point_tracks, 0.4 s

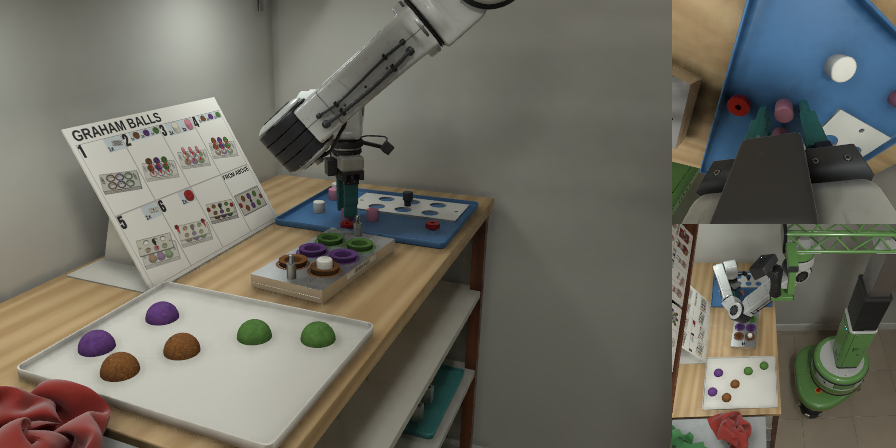R 24 -35 1395, 1 95 32, -26 -31 92, 43. Base. Camera 448, -1 -95 -32
0: (345.8, 153.0, 1.357)
1: (350.2, 211.2, 1.366)
2: (342.2, 203.0, 1.424)
base: (0.000, 0.000, 0.000)

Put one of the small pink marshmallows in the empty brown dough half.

0: (345.7, 153.4, 1.357)
1: (348.8, 210.1, 1.376)
2: (343.4, 204.6, 1.415)
